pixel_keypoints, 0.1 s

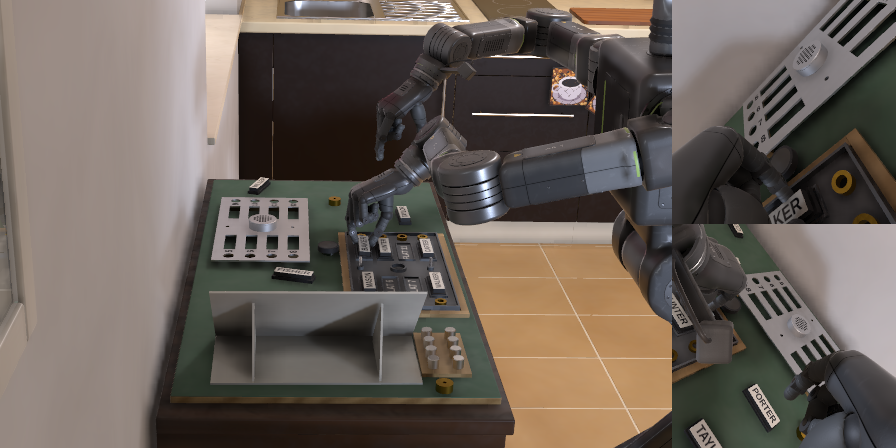R 123 -141 2161, -2 93 36, -89 15 -43, 50, tips 15 2 124, 15 91 125, 6 44 74, -10 40 66, -21 39 60. L 50 25 2016, -16 96 22, 98 14 11, 6, tips 15 -32 124, 15 -61 126, 7 -45 63, -10 -43 56, -22 -42 51. Base. Camera 804, 3 -93 -37

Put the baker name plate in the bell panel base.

R565300500t500501500i500500500m499499500r500500500l500500500 L535425501533523500522521500t501490497i502510496m500500501r500500500l500500500 B500500500
